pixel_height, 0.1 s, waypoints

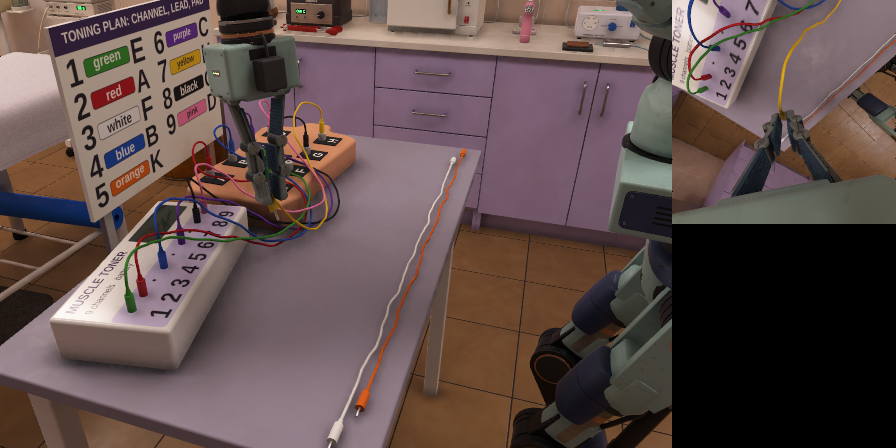R -88 324 677, 9 99 -10, 80 -1 60, 11. Base. Camera 549, 0 49 87, 100 1 0

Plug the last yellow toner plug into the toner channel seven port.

R236168227521469521490 B500500500
